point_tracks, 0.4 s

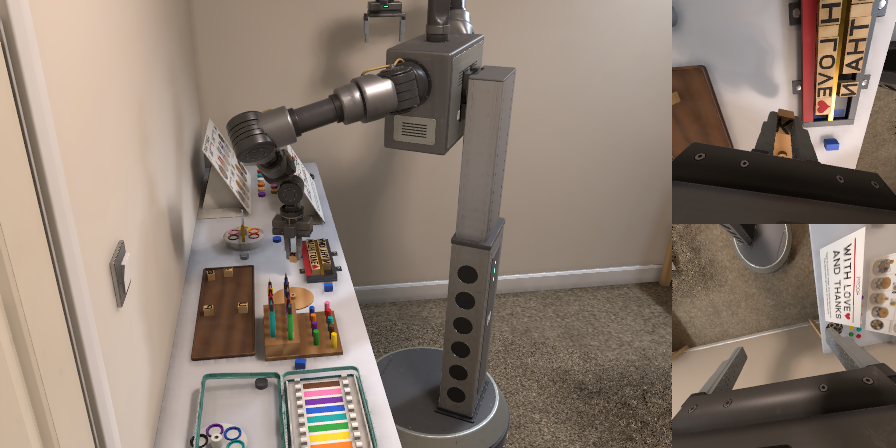R 166 -643 2118, 1 90 43, -99 6 -11, 110. L -125 92 1813, 1 91 42, 98 7 -16, 20. Base. Camera 1706, -1 -91 -42
0: (383.8, 0.8, 2.067)
1: (401.4, 36.9, 2.125)
2: (364.4, 38.0, 2.111)
10: (291.3, 217.2, 1.762)
11: (299.3, 254.6, 1.810)
12: (286.3, 253.5, 1.816)
base: (0.000, 0.000, 0.000)

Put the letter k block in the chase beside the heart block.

0: (383.8, 0.8, 2.067)
1: (401.3, 37.0, 2.125)
2: (364.4, 38.1, 2.112)
10: (310.4, 218.2, 1.766)
11: (313.5, 256.1, 1.809)
12: (309.3, 253.7, 1.823)
